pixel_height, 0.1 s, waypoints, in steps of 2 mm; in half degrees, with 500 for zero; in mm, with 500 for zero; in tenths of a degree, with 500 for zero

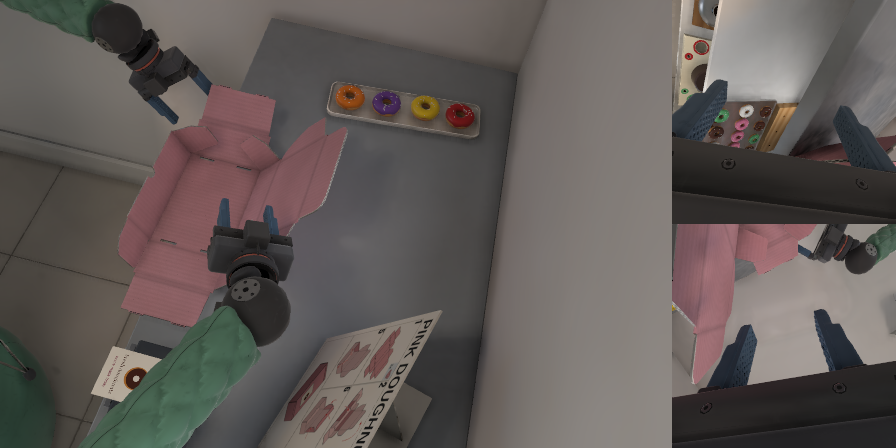R -63 892 611, -13 31 94, -96 -27 -4, 56. L -198 1081 986, 60 79 -14, 80 -61 -1, 101. Base. Camera 1889, 7 83 55, 100 -8 0

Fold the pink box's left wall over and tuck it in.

R261215497509513510500 L192106404500500500500 B500499500
